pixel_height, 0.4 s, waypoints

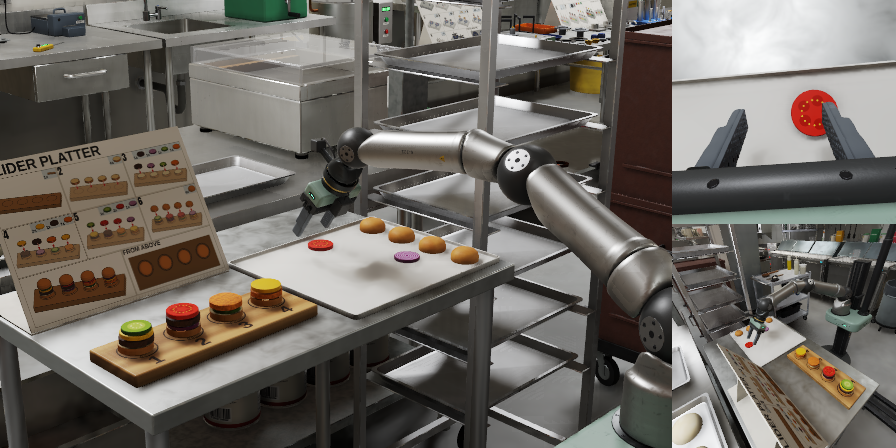R -49 662 1934, -39 82 41, 72 0 69, 66. Camera 725, 0 32 95, 100 0 0

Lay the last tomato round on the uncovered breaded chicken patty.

R319224053501500501500
